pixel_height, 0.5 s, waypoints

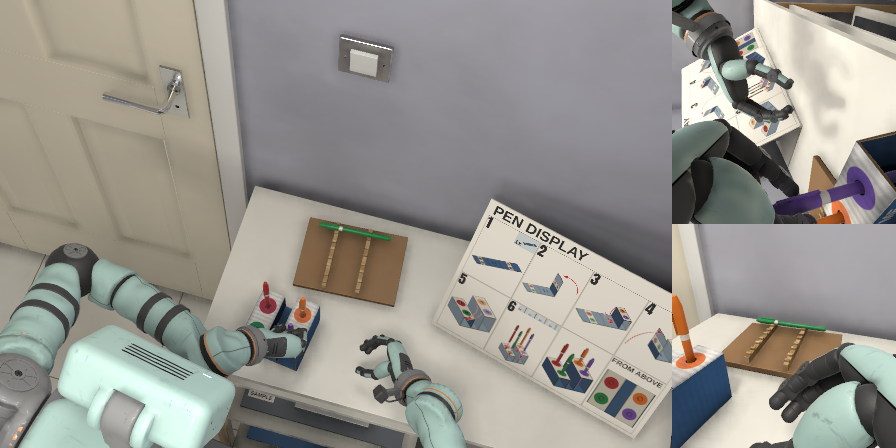R 102 1589 556, -68 71 18, 26 0 97, 27, tips 12 19 105, 18 59 105, 3 59 105. L -26 1551 593, 14 72 68, -98 2 18, 9, tips 12 -23 104, 13 -52 105, 6 -37 56. Base. Camera 1678, 3 89 46, 100 -3 0

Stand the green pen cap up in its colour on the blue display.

R363358089500500500499t500500500i500500501m500499500 L288335155497497499502t500500500i499497500m500501505 B500500500
